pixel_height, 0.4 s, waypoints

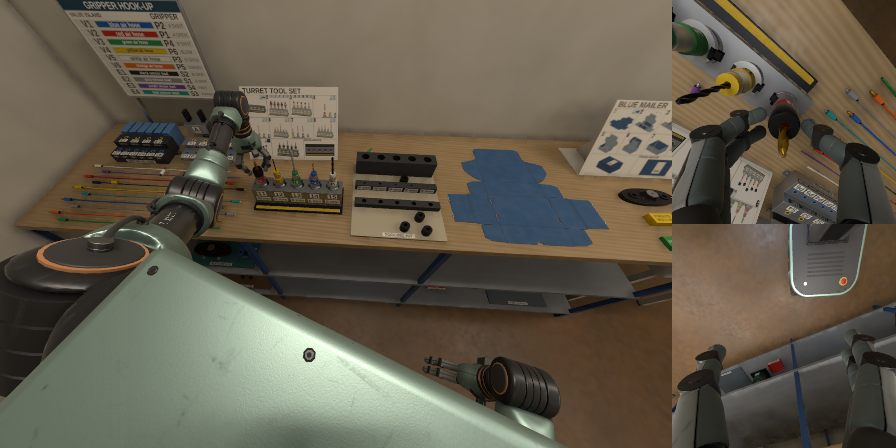R 308 690 -19, 0 100 1, -91 0 42, 126, tips 0 -75 146, 12 74 147, -12 74 147. L -288 572 615, 0 100 0, -85 0 -53, 38, tips 0 28 145, 12 -27 147, -12 -28 147. Base. Head 24 57. Camera 737, 0 84 55, 100 0 0

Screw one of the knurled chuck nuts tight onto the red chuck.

R456379047500500500500t500500500i500500500m500500500 L256168166500395500501t500500500i500500500m500500500 B500500500 E500500
